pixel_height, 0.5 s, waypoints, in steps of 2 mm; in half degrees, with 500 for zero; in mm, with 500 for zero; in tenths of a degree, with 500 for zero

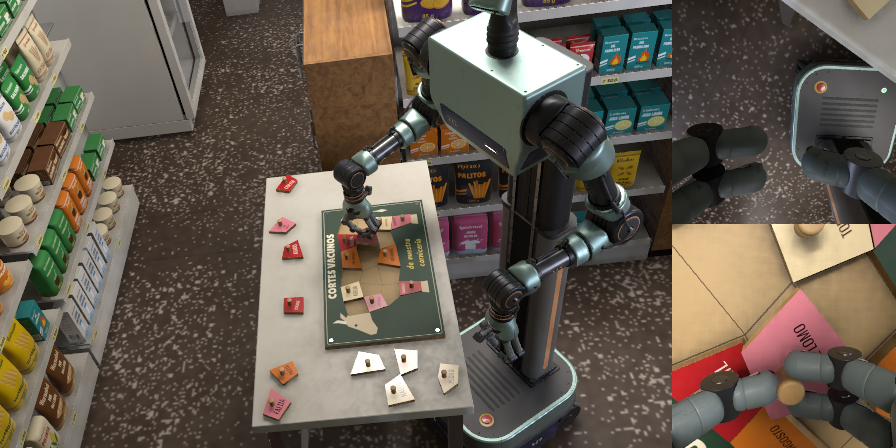R -102 1513 1468, 7 100 -3, 89 -7 -45, 2, tips 0 -11 129, 12 8 131, -12 9 131. L 223 1475 998, 0 100 0, -53 0 85, 18, tips 0 18 129, 12 -17 131, -12 -17 131. Base. Camera 2375, -9 70 71, 99 12 0

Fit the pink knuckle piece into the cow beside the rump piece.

R362235428501499498498t500502499i500499499m500499499 L499350450500500500501t500500500i500500500m500500500 B500500500
